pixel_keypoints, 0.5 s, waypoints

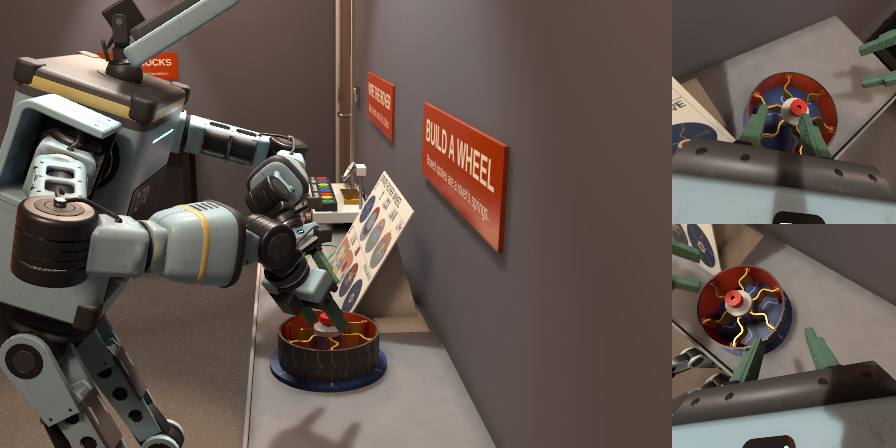R -18 162 1231, 42 66 63, 78 9 -62, 57. L -25 114 1408, 53 80 -28, -67 19 -72, 44. Camera 630, 0 -96 -27

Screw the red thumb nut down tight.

R471556543470632527508633545 L446485571466559575486549573
